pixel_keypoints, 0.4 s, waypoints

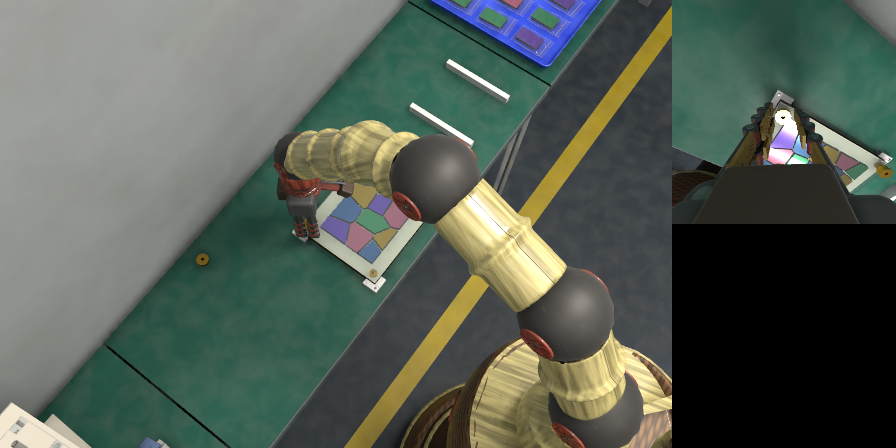R -55 -6 1597, 4 39 92, 7 -92 39, 33. Base. Camera 1520, -3 -39 -92

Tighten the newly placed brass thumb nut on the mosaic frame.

R468456500482506502463482499 B500500500
